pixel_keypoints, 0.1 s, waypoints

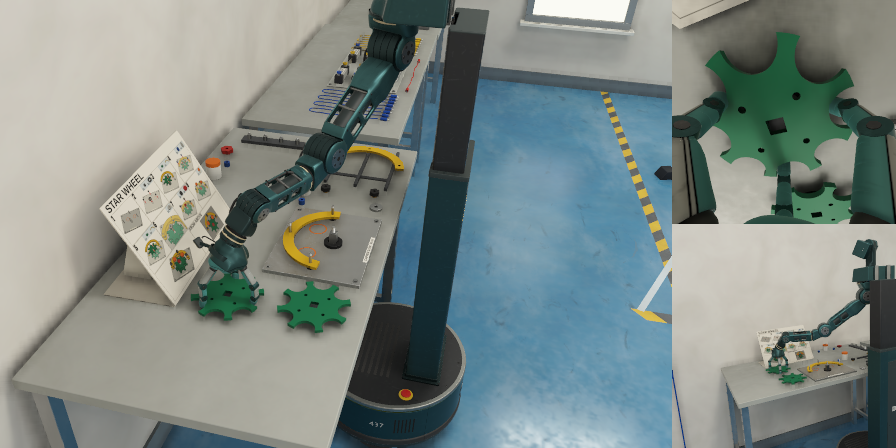R -258 170 1584, -2 83 56, 86 -28 44, 115, tips 0 -76 152, 54 31 154, -51 30 153. Base. Camera 1053, 2 -83 -56

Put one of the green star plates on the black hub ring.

R391531492373602494418578490t500547498i459474491m543471487 B501500500
